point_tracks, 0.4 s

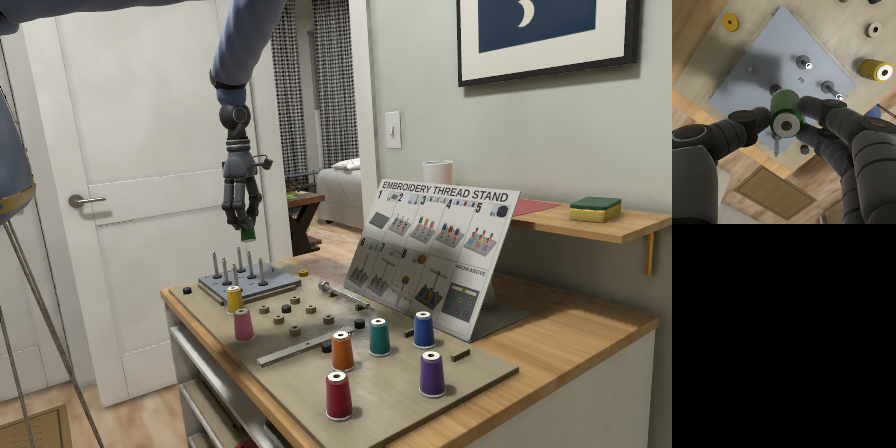R -231 -10 1210, 7 98 20, -31 21 -93, 24, tips 0 -24 176, 15 22 178, -15 23 178. Camera 422, -8 -97 -21
0: (240.5, 172.7, 1.186)
1: (249.7, 217.4, 1.230)
2: (241.5, 220.8, 1.189)
3: (0.000, -0.024, 0.176)
4: (0.015, 0.022, 0.178)
5: (-0.015, 0.023, 0.178)

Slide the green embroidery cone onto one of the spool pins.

0: (225.3, 174.5, 1.263)
1: (232.9, 217.1, 1.300)
2: (228.4, 219.2, 1.273)
3: (0.000, -0.013, 0.172)
4: (0.015, 0.012, 0.175)
5: (-0.015, 0.013, 0.175)
